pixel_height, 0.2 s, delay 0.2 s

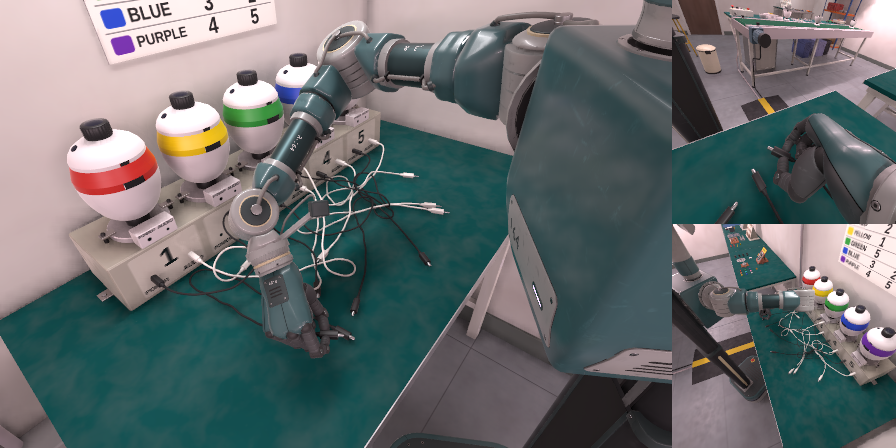R -30 495 334, 47 88 1, 1 0 -100, 1, tips 17 34 106, 18 57 108, 7 45 63, -10 43 56, -22 42 51. Base. Camera 538, -2 62 78, 100 3 0

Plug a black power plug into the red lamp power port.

R296310078501473500499t502512495i502487493m500500500r500500500l500500500 B500500500
